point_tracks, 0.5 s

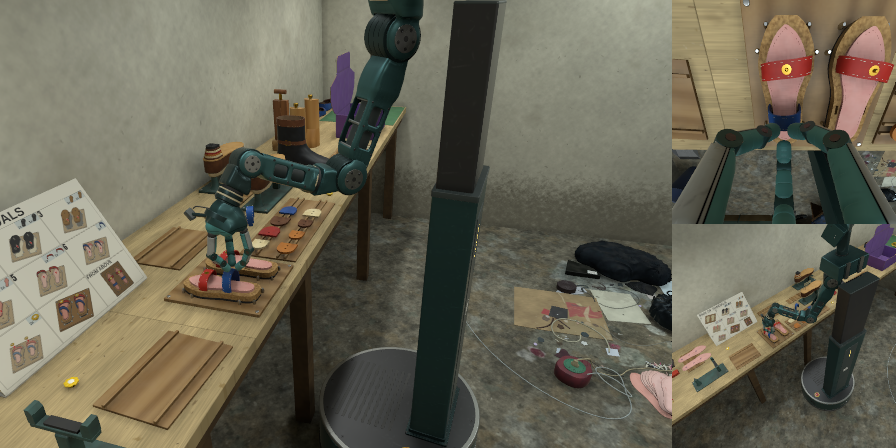R -245 94 1106, 2 90 43, 71 -32 63, 12, tips 0 -14 152, 12 7 152, -13 8 152. Base. Camera 1465, 0 -90 -44
0: (224.9, 216.5, 1.054)
1: (225.3, 265.3, 1.096)
2: (236.9, 260.1, 1.116)
3: (0.000, -0.014, 0.152)
4: (0.012, 0.007, 0.152)
5: (-0.013, 0.008, 0.152)
base: (0.000, 0.000, 0.000)

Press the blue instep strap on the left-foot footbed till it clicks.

0: (226.7, 224.2, 1.063)
1: (226.0, 272.2, 1.105)
2: (238.1, 266.8, 1.127)
3: (0.000, -0.016, 0.153)
4: (0.014, 0.008, 0.153)
5: (-0.013, 0.007, 0.153)
